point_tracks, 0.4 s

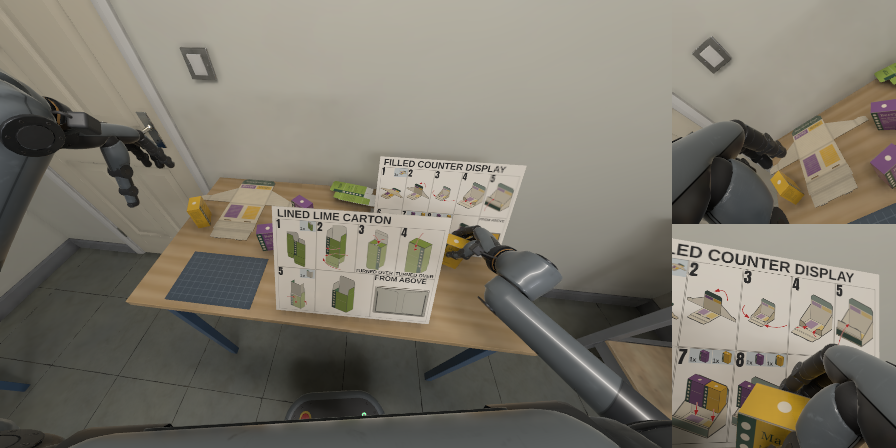R 337 62 639, -35 28 89, 51 -75 43, 38, tips 17 18 124, 26 72 125, 6 72 124, -15 71 121. L -364 -87 436, 0 66 75, 4 75 -66, 96, tips 17 13 122, 29 -106 123, 6 -107 125, -18 -107 121. Base. Camera 638, 0 -66 -75
0: (494.6, 234.8, 0.531)
1: (450.4, 252.9, 0.626)
2: (456.0, 237.0, 0.651)
3: (0.017, 0.018, 0.124)
4: (0.026, 0.072, 0.125)
5: (0.006, 0.072, 0.124)
6: (-0.015, 0.071, 0.121)
10: (99.5, 115.1, 0.346)
11: (131.3, 198.3, 0.398)
12: (161.9, 161.4, 0.474)
13: (0.017, 0.013, 0.122)
14: (0.029, -0.106, 0.123)
15: (0.006, -0.107, 0.125)
16: (-0.018, -0.107, 0.121)
base: (0.000, 0.000, 0.000)

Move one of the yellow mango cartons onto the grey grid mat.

0: (505.2, 193.0, 0.509)
1: (458.2, 218.2, 0.603)
2: (460.3, 206.2, 0.623)
3: (0.018, 0.031, 0.122)
4: (0.025, 0.064, 0.123)
5: (0.006, 0.068, 0.123)
6: (-0.015, 0.069, 0.120)
10: (100.0, 115.1, 0.347)
11: (131.7, 198.2, 0.398)
12: (162.2, 161.4, 0.475)
